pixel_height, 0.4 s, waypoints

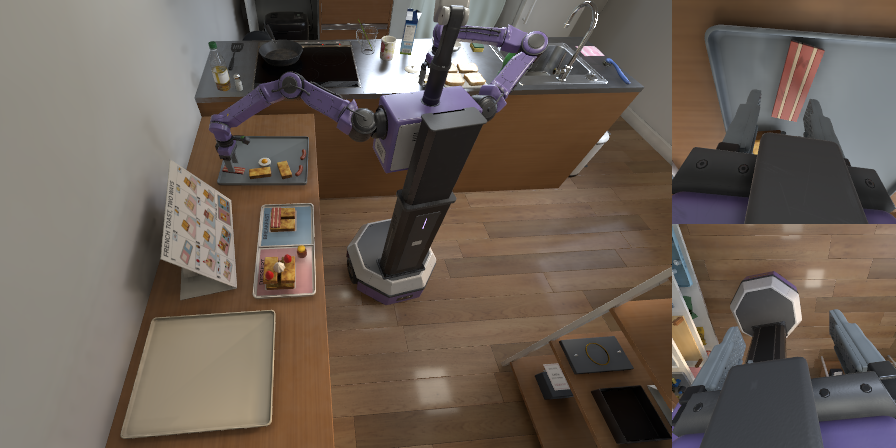R 457 766 1403, 0 100 0, 97 0 25, 94. L -441 993 1064, 0 100 -1, 9 1 100, 49. Base. Camera 1044, 2 80 60, 100 -2 0

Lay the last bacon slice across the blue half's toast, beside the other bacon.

R430080278 L231165036501508501500 B500500500
